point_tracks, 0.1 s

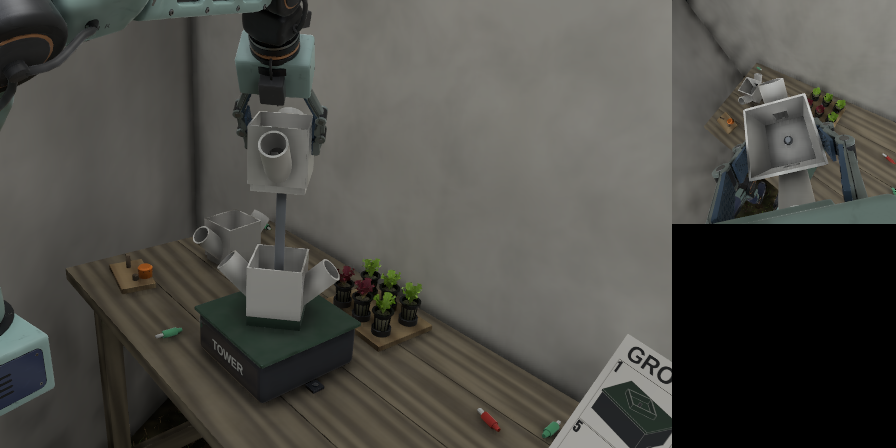R -81 -128 921, -2 53 85, 100 9 -3, 89. Base. Camera 653, 7 -91 -40
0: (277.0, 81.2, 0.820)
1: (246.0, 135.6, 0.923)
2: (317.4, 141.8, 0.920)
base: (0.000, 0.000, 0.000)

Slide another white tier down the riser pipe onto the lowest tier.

0: (276.3, 94.7, 0.826)
1: (248.1, 147.3, 0.929)
2: (314.0, 153.1, 0.926)
